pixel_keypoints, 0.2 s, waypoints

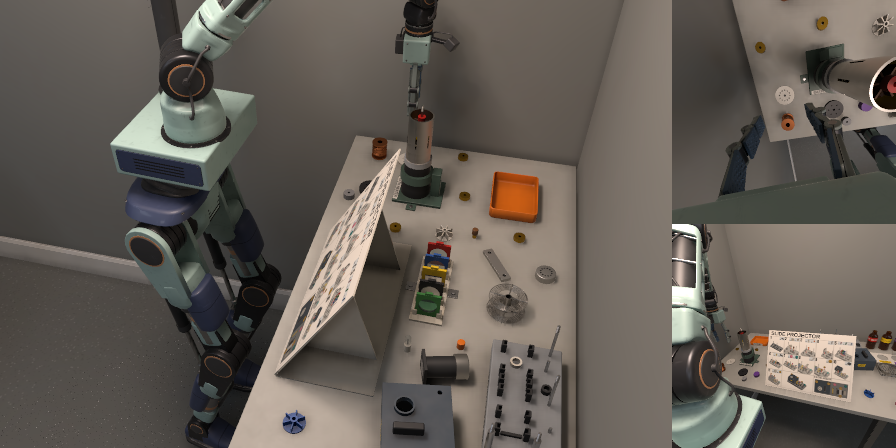R 191 -305 1729, 2 74 67, -16 67 -73, 73. Base. Camera 1109, 0 -75 -66

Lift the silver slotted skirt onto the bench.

R581219476580272478577303477 B500500500
